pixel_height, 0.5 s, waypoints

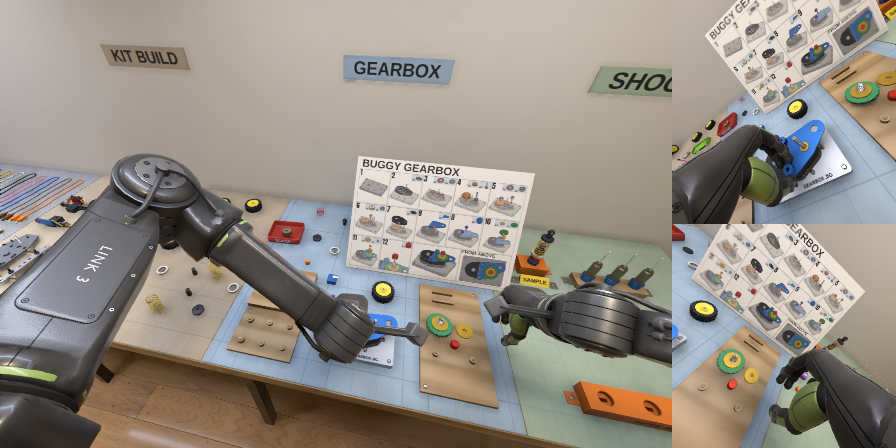R 317 509 291, 0 100 -1, 21 1 98, 30, tips 15 25 124, 24 69 126, 6 69 125, -10 40 66, -21 39 59. L 39 556 304, 1 100 -1, -11 -1 -99, 15, tips 15 -33 123, 24 -63 125, 6 -63 125, -10 -43 56, -22 -42 51. Base. Camera 623, 0 65 76, 100 0 0

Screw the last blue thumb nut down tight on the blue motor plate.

R504328114500500500501t500500500i500500500m500500500r500500500l500500500 L355334066499368501503t500501500i500499500m500500500r500500500l500500500 B500500500
